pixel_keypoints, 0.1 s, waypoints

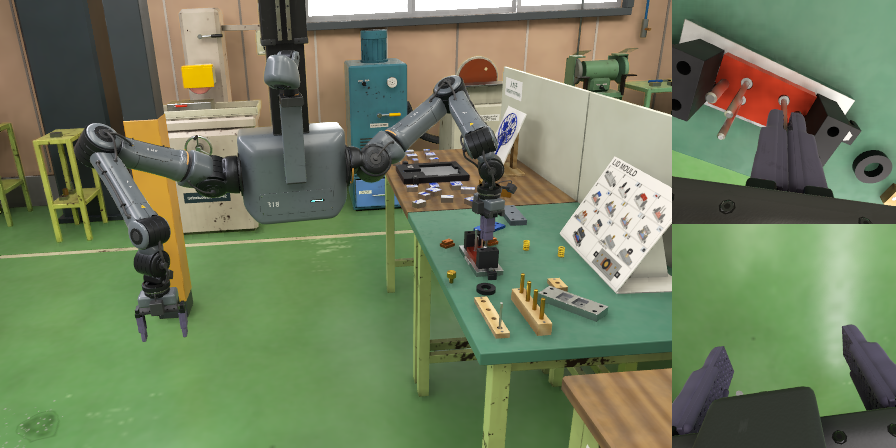R -455 290 1501, 4 93 36, -99 9 -12, 94. L 449 34 1681, 4 93 36, 31 33 -89, 5. Base. Camera 1574, -4 -93 -36

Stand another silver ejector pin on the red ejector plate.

R322601500 L651460500652520497645514503 B500500500
